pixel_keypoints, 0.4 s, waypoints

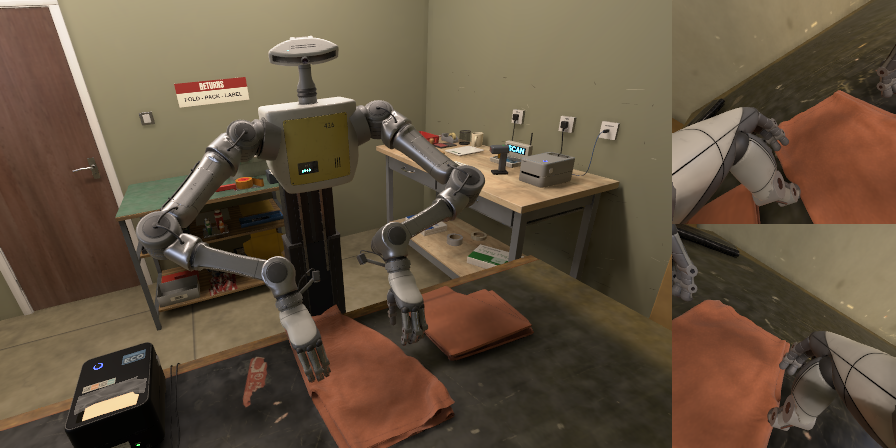R -45 330 892, 19 87 45, 35 37 -86, 60, tips 12 13 134, 25 89 135, 7 89 135, -11 90 131. L 161 268 942, -4 92 38, -36 -37 86, 60, tips 12 -13 134, 25 -89 135, 7 -89 135, -11 -90 131. Base. Camera 768, -8 -90 -42

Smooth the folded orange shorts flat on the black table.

R472675532478710532490748527t500499500i500501500m500502500r500501500 L558635539546676539562709535t500501500i500499500m500499500r500499500 B500500500
